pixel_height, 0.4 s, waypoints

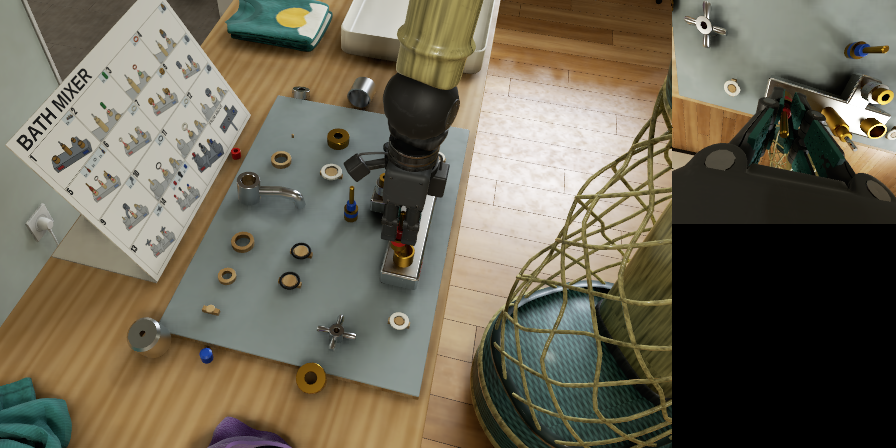R 98 672 539, -1 100 0, 26 1 97, 11. Camera 797, 0 78 63, 100 0 0

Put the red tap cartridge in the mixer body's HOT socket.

R408229121500500499489
